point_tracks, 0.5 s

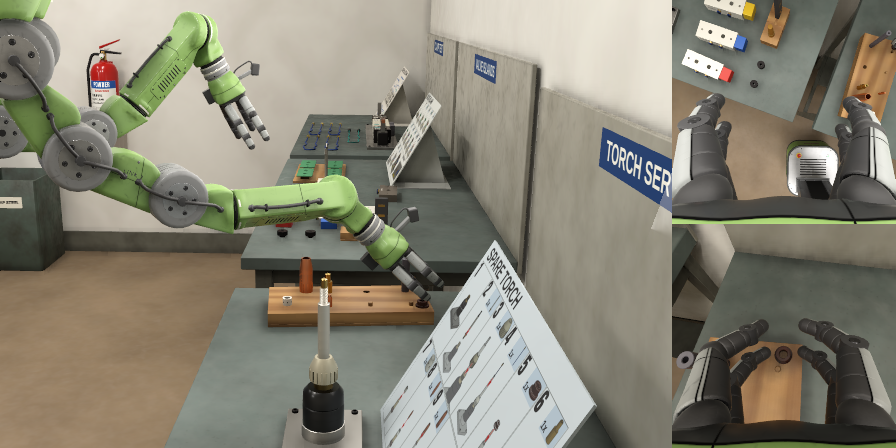R 177 116 1520, 71 64 30, 16 26 -95, 32, tips 18 -24 147, 18 24 146, -18 24 147, -18 -25 146. L -192 -201 1757, 43 82 37, 30 25 -92, 126, tips 18 74 147, 18 -74 147, -18 -74 147, -18 74 147. Base. Camera 1363, 1 -97 -26
0: (383.9, 243.5, 1.484)
1: (422.7, 278.4, 1.544)
2: (430.1, 287.4, 1.495)
3: (0.018, -0.024, 0.147)
4: (0.018, 0.024, 0.146)
5: (-0.018, 0.024, 0.147)
6: (-0.018, -0.025, 0.146)
10: (223.9, 86.1, 1.713)
11: (256.6, 138.6, 1.690)
12: (243.3, 128.9, 1.824)
13: (0.018, 0.074, 0.147)
14: (0.018, -0.074, 0.147)
15: (-0.018, -0.074, 0.147)
16: (-0.018, 0.074, 0.147)
base: (0.000, 0.000, 0.000)

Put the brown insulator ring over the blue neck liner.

0: (384.0, 250.9, 1.488)
1: (422.4, 285.3, 1.549)
2: (430.0, 294.4, 1.500)
10: (223.9, 86.2, 1.713)
11: (256.6, 138.6, 1.690)
12: (243.3, 128.9, 1.824)
